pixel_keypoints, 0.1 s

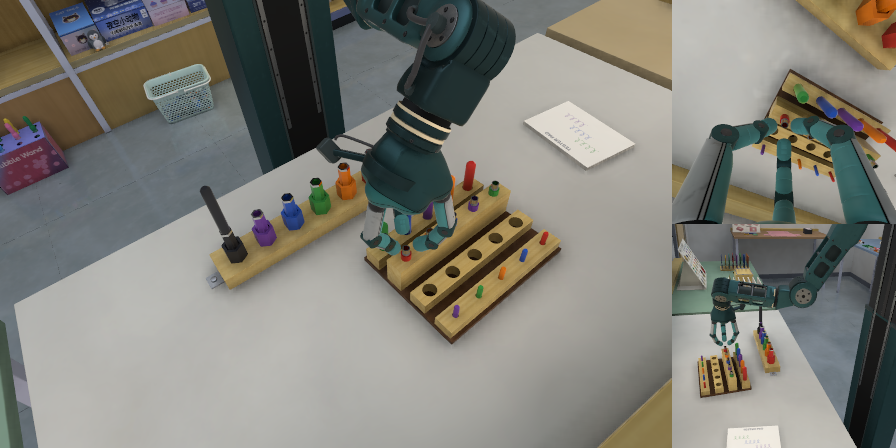R 87 16 555, 11 63 77, 81 -50 29, 20, tips 0 -18 152, 16 9 152, -16 9 152. Camera 546, -11 -63 -77

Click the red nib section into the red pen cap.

R568416504554533501581506504t500500500i500500500m500501500
